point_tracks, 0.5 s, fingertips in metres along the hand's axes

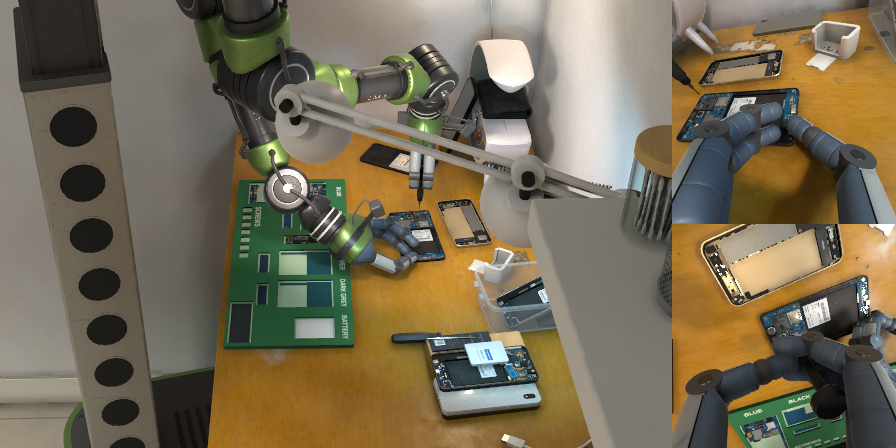R 146 -66 1781, -3 89 45, -10 44 -89, 0, tips 0 3 125, 12 0 129, -12 4 128. L 119 45 1707, 82 19 54, 21 79 -58, 4, tips 0 11 145, 12 -10 147, -12 -10 146. Base. Camera 1054, 0 -81 -58
0: (424.1, 119.8, 1.727)
1: (419.8, 182.6, 1.790)
2: (419.5, 187.4, 1.772)
3 thumb: (0.000, 0.003, 0.125)
4 index: (0.012, 0.000, 0.129)
5 middle: (-0.012, 0.004, 0.128)
10: (348.2, 237.0, 1.642)
11: (408.8, 255.7, 1.700)
12: (405.2, 244.1, 1.714)
13 thumb: (0.000, 0.011, 0.145)
14 index: (0.012, -0.010, 0.147)
15 middle: (-0.012, -0.010, 0.146)
base: (0.000, 0.000, 0.000)

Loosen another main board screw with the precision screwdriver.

0: (425.8, 129.9, 1.732)
1: (419.8, 191.3, 1.797)
2: (414.7, 195.4, 1.781)
3 thumb: (0.000, 0.018, 0.112)
4 index: (0.012, -0.015, 0.119)
5 middle: (-0.012, -0.007, 0.121)
10: (348.1, 237.1, 1.643)
11: (408.6, 256.1, 1.701)
12: (405.0, 244.2, 1.715)
13 thumb: (0.000, 0.012, 0.146)
15 middle: (-0.012, -0.009, 0.146)
